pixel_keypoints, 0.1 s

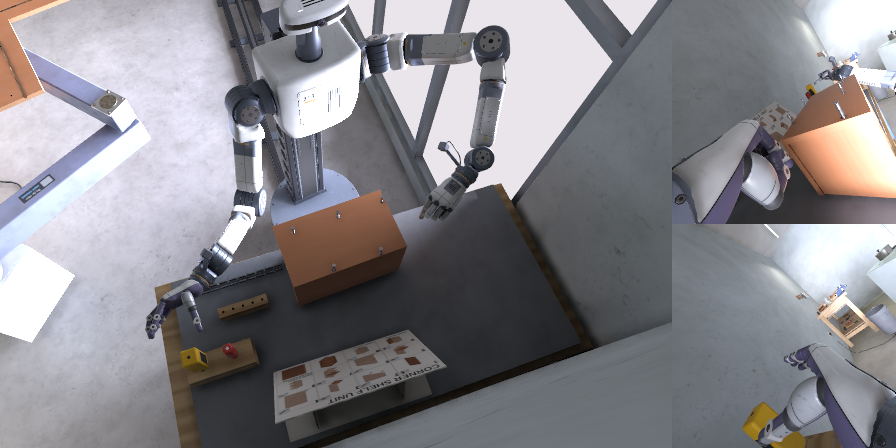R -410 270 1160, 14 88 -46, -97 5 -22, 96, tips 15 -12 123, 21 104 125, 4 106 125, -13 107 122, -28 104 102. L 255 -24 1330, -43 68 60, 53 -35 77, 0, tips 21 -44 80, 18 -48 125, 6 -44 74, -10 -40 66, -23 -38 59. Base. Camera 1412, 0 -43 -90

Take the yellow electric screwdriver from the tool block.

R344601505366664504318671504t500500500i500502500m500500499r500500500l500499500 L609442500t500500500i500500500m500500500r500500501l500500500 B500500500
